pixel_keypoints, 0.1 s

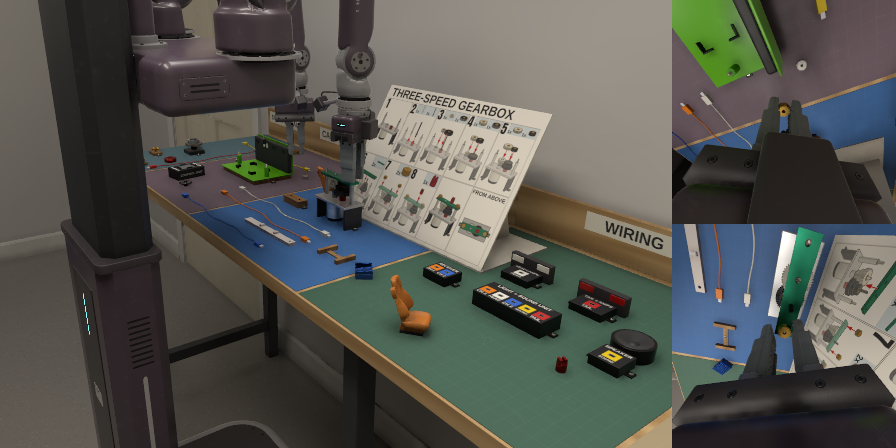R 33 -100 1227, -1 94 35, 51 -29 81, 23. L -100 -188 1524, 1 93 37, 100 -2 5, 15. Base. Camera 464, 1 -93 -36

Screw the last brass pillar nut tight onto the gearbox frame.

R517336500514429498516420502 L460295481465368479457368482 B500500500
